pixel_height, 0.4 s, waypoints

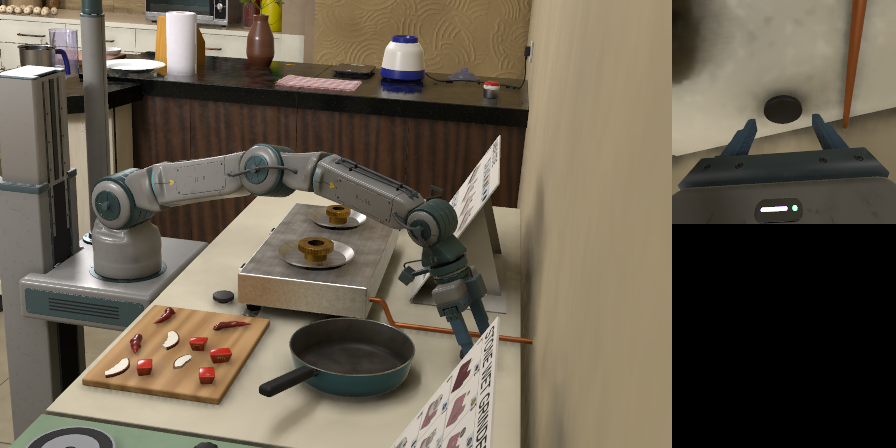R 277 681 1389, 41 89 -20, 45 -1 89, 80. Base. Camera 719, 1 32 95, 100 -4 0

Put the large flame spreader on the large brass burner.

R477349023500500500500
